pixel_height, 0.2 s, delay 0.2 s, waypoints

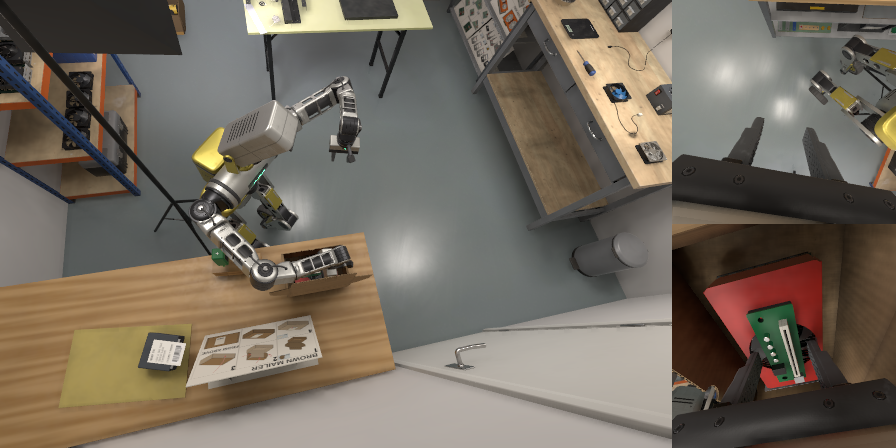R 87 1317 274, -35 93 -7, 20 0 -98, 58. L 157 1093 683, 0 100 0, -100 0 1, 50. Base. Camera 1377, 12 93 34, 99 -13 0

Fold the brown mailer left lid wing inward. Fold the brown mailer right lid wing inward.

R316268073500500500502 L340157284500500499500 B500500500
